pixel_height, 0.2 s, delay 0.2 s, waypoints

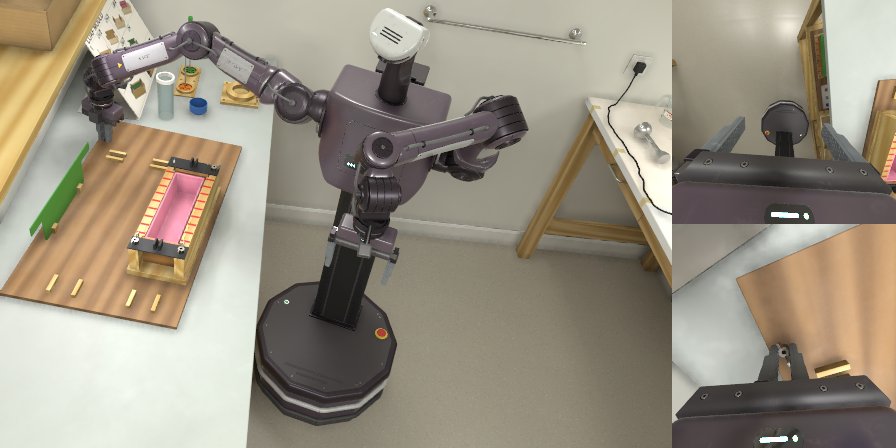R -490 1253 1548, 0 100 0, 93 0 -37, 14. L 209 952 861, 0 100 0, -96 0 27, 110. Base. Camera 1280, 12 69 71, 99 -17 0

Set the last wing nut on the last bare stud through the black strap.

R106131050500487500486 L356268328500500500500 B500500500
